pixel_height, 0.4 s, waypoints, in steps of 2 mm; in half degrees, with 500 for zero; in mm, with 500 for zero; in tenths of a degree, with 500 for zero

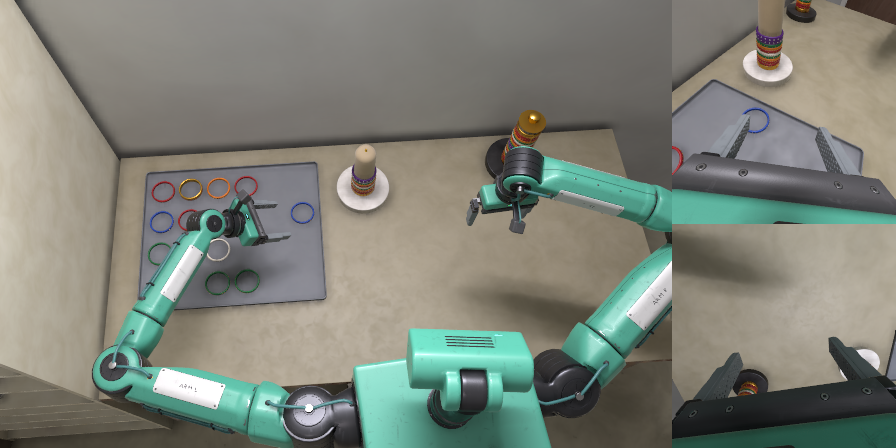R 358 1210 566, 0 100 0, -99 0 -15, 110. L -149 1378 634, 75 58 32, 39 0 -92, 84. Base. Camera 2281, 0 91 41, 100 0 0

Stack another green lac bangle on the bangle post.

R495215536 L243265430499481500500 B500500500
